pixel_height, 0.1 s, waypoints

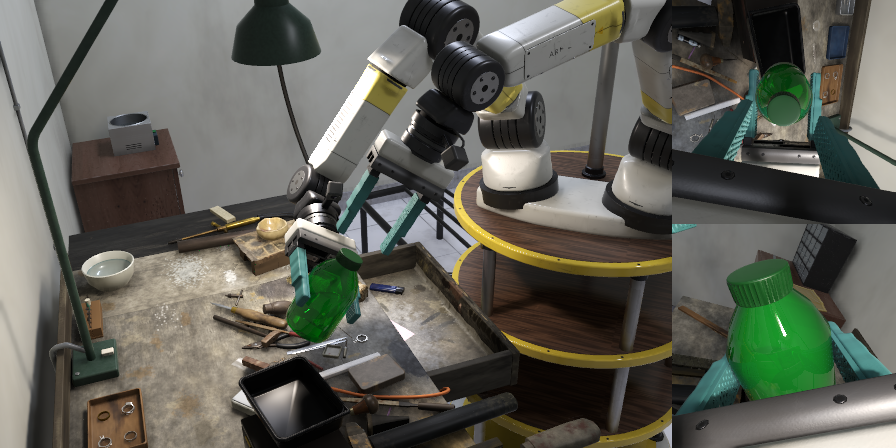R -43 586 842, 9 26 -96, -80 -55 -22, 77. L 17 487 872, -55 83 -10, -83 -55 -5, 63. Camera 818, -3 47 88, 100 5 0

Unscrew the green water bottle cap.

R327303233500501500493 L357246311501500501491
